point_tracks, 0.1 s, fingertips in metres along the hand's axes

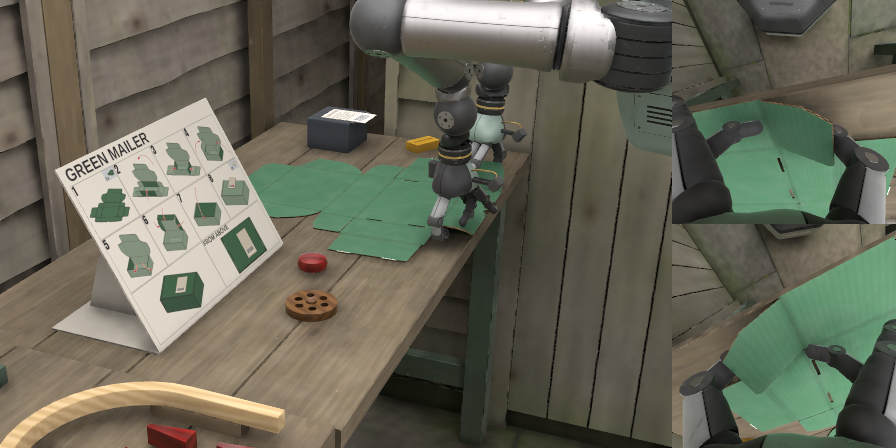R 312 -96 1971, -7 94 32, -68 19 -71, 45, tips 0 -32 129, 23 103 129, 0 30 131, -23 103 129. L 221 14 1720, 5 89 45, -64 38 -67, 44, tips 0 32 129, 23 -103 129, 0 -30 131, -23 -101 131. Base. Camera 702, 1 -92 -39
0: (487.0, 123.7, 1.933)
1: (488.8, 176.1, 1.994)
2: (471.5, 180.9, 1.948)
3 thumb: (0.000, -0.032, 0.129)
4 index: (0.023, 0.103, 0.129)
5 middle: (0.000, 0.030, 0.131)
6 ring: (-0.023, 0.103, 0.129)
10: (453.6, 171.7, 1.665)
11: (443.4, 237.0, 1.698)
12: (462.5, 223.9, 1.741)
13 thumb: (0.000, 0.032, 0.129)
14 index: (0.023, -0.103, 0.129)
15 middle: (0.000, -0.030, 0.131)
16 ring: (-0.023, -0.101, 0.131)
base: (0.000, 0.000, 0.000)

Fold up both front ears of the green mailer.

0: (478.2, 118.9, 1.893)
1: (486.7, 169.4, 1.961)
2: (465.2, 176.9, 1.925)
5 middle: (0.000, 0.031, 0.131)
10: (465.5, 154.7, 1.689)
11: (447.7, 219.2, 1.711)
12: (469.8, 212.4, 1.753)
15 middle: (0.000, -0.030, 0.130)
16 ring: (-0.023, -0.103, 0.129)
